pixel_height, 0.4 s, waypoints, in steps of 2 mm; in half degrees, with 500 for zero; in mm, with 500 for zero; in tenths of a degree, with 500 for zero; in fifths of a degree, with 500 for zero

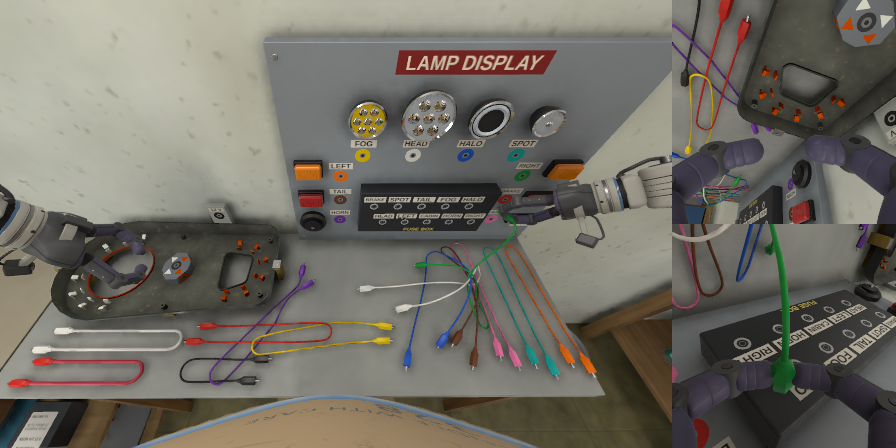R 360 418 366, -69 66 30, -72 -67 -16, 8, tips 0 -13 129, 0 11 129. L -342 394 238, 38 90 22, -50 0 87, 26, tips 0 22 130, 0 -21 131. Base. Head 0 50. Camera 1469, 0 77 64, 100 0 0

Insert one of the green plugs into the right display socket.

R524194541507534516492t500518487i500473481 L145260537500500500499t500500500i500500500 B500500500
